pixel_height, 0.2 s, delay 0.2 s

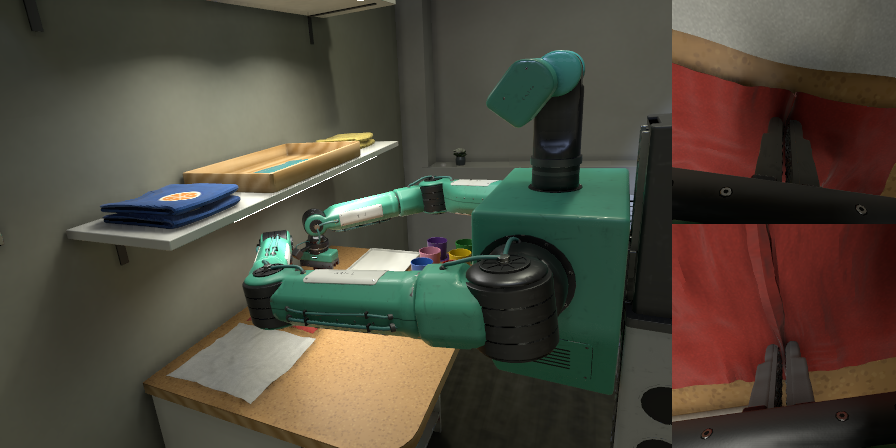R -100 588 1261, 0 100 0, -88 0 47, 5. L -193 588 1095, 0 100 0, -88 0 47, 4. Base. Camera 601, -3 30 95, 100 10 0

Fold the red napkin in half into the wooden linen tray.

R322286012499500500495 L286316011500500500496 B500500500
